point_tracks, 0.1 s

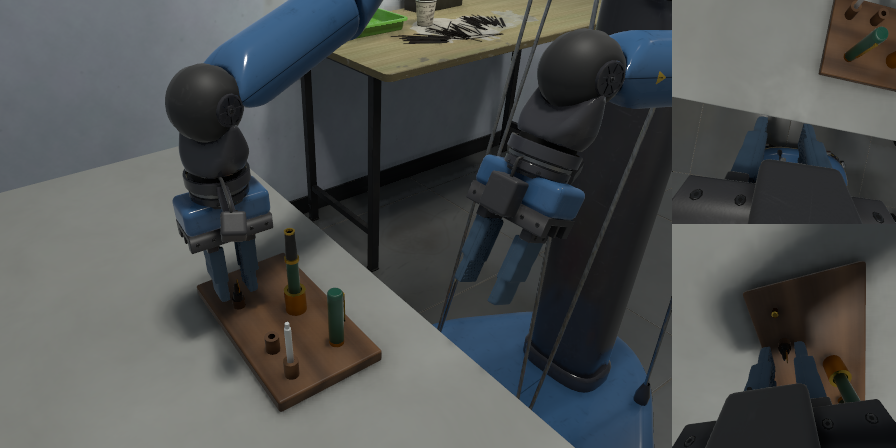R -120 69 673, 4 84 54, 87 -29 40, 24. L 157 60 590, -31 90 30, -57 -43 70, 36. Base. Camera 473, -3 -84 -54
0: (219.4, 193.8, 0.609)
1: (216.5, 287.5, 0.664)
2: (251.3, 275.1, 0.682)
10: (532.8, 173.7, 0.554)
11: (465.2, 267.1, 0.609)
12: (505.7, 294.2, 0.570)
base: (0.000, 0.000, 0.000)

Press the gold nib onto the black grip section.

0: (220.8, 196.1, 0.611)
1: (226.6, 286.0, 0.671)
2: (242.5, 280.5, 0.679)
10: (532.9, 173.7, 0.554)
11: (465.3, 267.1, 0.609)
12: (505.8, 294.1, 0.570)
